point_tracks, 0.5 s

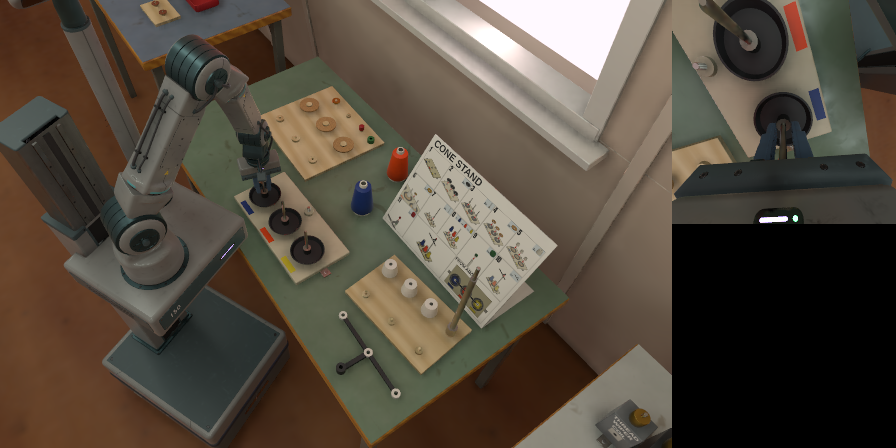R -213 -108 1505, 0 57 82, -95 26 -18, 21. Base. Camera 1236, 0 -58 -82
0: (257.0, 158.2, 1.407)
1: (269.0, 184.3, 1.509)
2: (255.4, 187.7, 1.501)
base: (0.000, 0.000, 0.000)

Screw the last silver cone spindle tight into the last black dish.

0: (257.6, 158.2, 1.406)
1: (264.2, 180.7, 1.515)
2: (261.1, 191.5, 1.492)
